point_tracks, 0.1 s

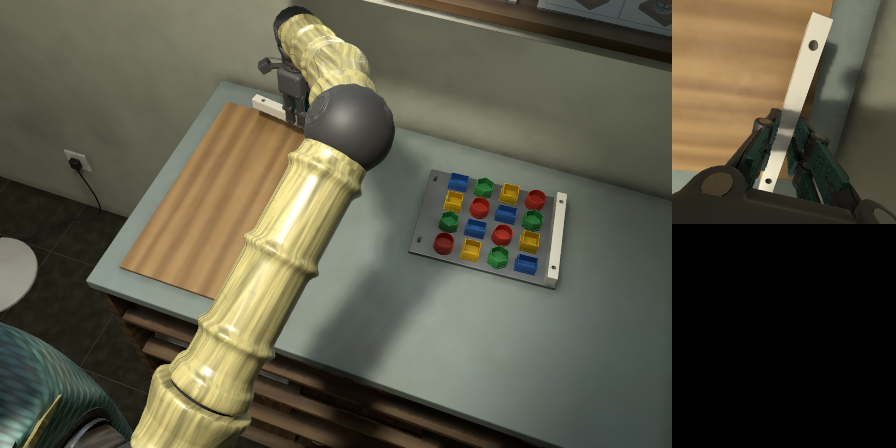R -80 -246 1390, -1 56 83, 49 -72 49, 20. Base. Camera 1091, 1 -57 -82
0: (297.1, 72.1, 1.290)
1: (294.4, 118.5, 1.380)
2: (303.6, 107.2, 1.400)
base: (0.000, 0.000, 0.000)

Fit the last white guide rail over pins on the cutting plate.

0: (312.7, 80.0, 1.273)
1: (308.0, 125.6, 1.365)
2: (318.6, 116.2, 1.381)
